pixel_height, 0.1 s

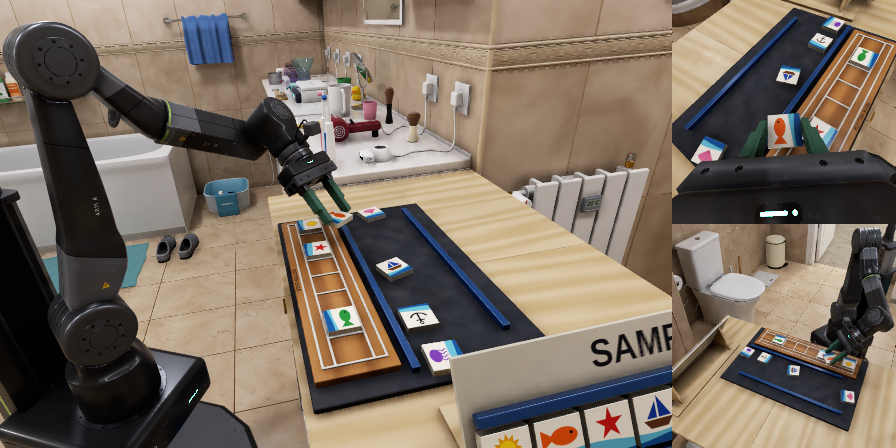R -22 344 726, 53 73 -43, -63 0 -78, 47. Base. Camera 430, -3 45 89, 100 6 0

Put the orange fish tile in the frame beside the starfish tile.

R325212084500530500490 B500500500
